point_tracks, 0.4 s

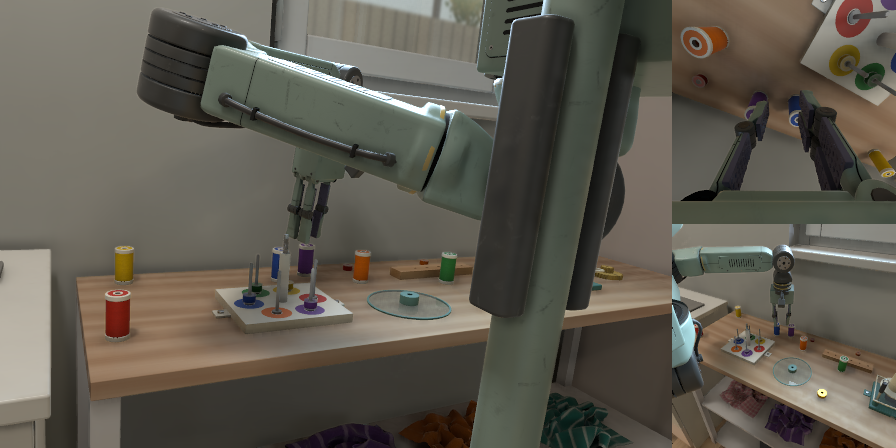R -49 8 922, -20 95 26, -58 10 -81, 34. Base. Camera 280, 9 -98 -18
0: (319.9, 159.7, 0.891)
1: (316.2, 225.7, 0.944)
2: (296.8, 229.0, 0.900)
base: (0.000, 0.000, 0.000)

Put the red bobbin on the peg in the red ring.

0: (358.1, 172.8, 0.970)
1: (349.4, 231.2, 1.028)
2: (332.4, 234.4, 0.985)
